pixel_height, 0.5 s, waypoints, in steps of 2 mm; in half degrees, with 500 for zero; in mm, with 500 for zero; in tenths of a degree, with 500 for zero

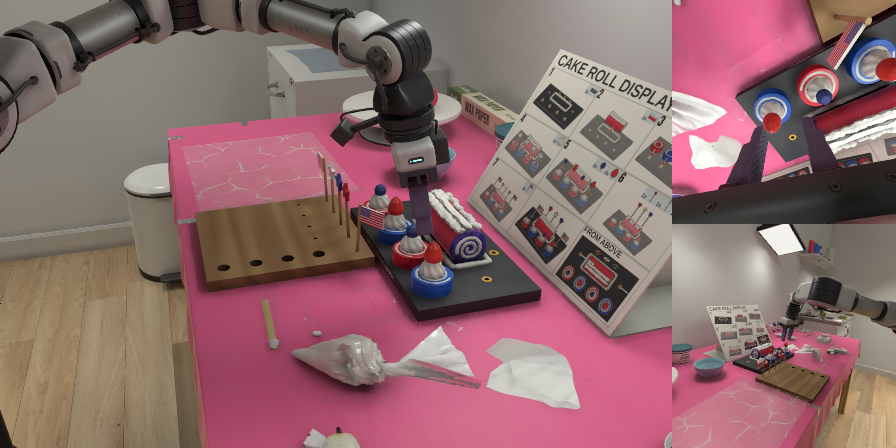R 110 400 791, 18 98 1, -2 0 100, 38. Base. Camera 1280, -1 46 89, 100 1 0

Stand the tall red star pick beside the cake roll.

R398196446501545507490 B500500500
